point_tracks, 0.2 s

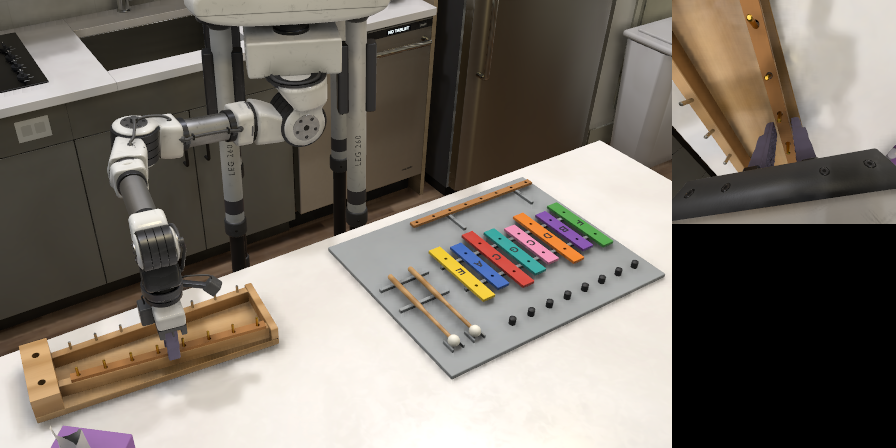R -292 219 1374, -1 81 59, 38 55 -75, 22. Base. Camera 1041, 0 -81 -59
0: (162.8, 294.9, 1.304)
1: (168.3, 338.0, 1.390)
2: (173.5, 353.7, 1.358)
base: (0.000, 0.000, 0.000)

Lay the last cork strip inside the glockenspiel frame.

0: (163.0, 287.4, 1.296)
1: (168.1, 329.7, 1.386)
2: (174.3, 348.3, 1.348)
